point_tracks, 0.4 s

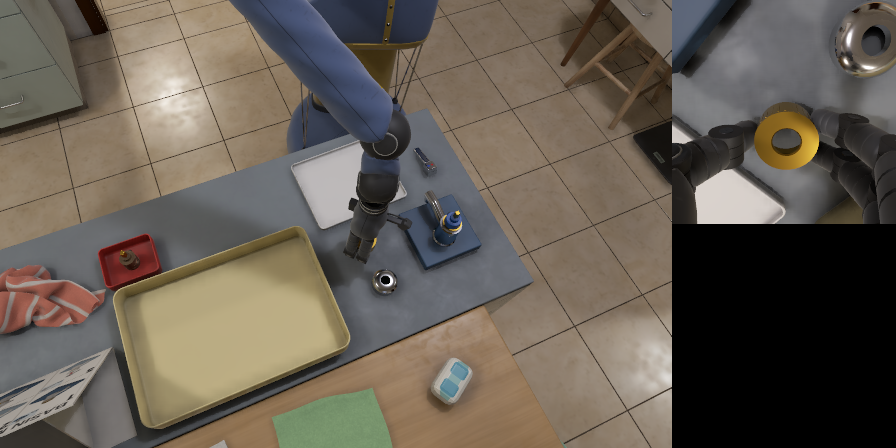R 69 35 1123, -3 43 90, -43 81 -40, 41, tips 0 -32 176, 15 31 178, -15 32 178. Camera 1872, 4 -42 -90
0: (369.6, 215.3, 1.014)
1: (369.9, 227.4, 1.135)
2: (359.3, 248.9, 1.110)
3: (0.000, -0.032, 0.176)
4: (0.015, 0.031, 0.178)
5: (-0.015, 0.032, 0.178)

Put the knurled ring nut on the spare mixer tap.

0: (400.1, 199.4, 0.962)
1: (395.7, 216.2, 1.080)
2: (388.3, 233.4, 1.061)
3: (0.000, -0.002, 0.165)
4: (0.015, 0.008, 0.170)
5: (-0.015, 0.010, 0.170)
